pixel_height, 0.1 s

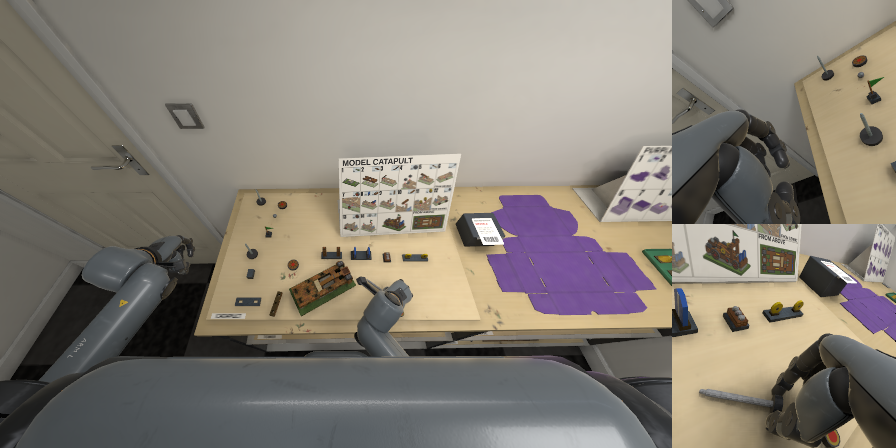R 173 747 223, -11 99 13, 85 3 53, 7, tips 17 29 124, 25 61 126, 6 44 75, -13 40 67. L -422 590 271, 0 100 0, 26 0 -96, 6, tips 18 -31 107, 25 -62 109, 6 -44 75, -13 -40 66. Base. Head 0 56. Camera 773, 0 83 56, 100 0 0

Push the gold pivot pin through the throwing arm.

R387293026500500500493t501511496i499488495m500500497r500500497 L188260183500500500501t500500500i500500500m500500500r500500500 B500500500
